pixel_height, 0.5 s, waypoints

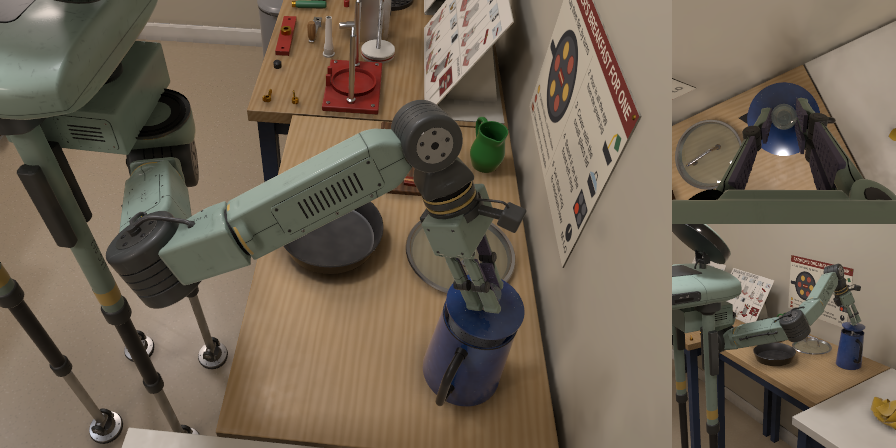R 210 634 444, 42 87 -26, -53 0 -85, 29. Base. Camera 868, 1 75 66, 100 -1 0

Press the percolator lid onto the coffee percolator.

R485290229500500500471 B500500500
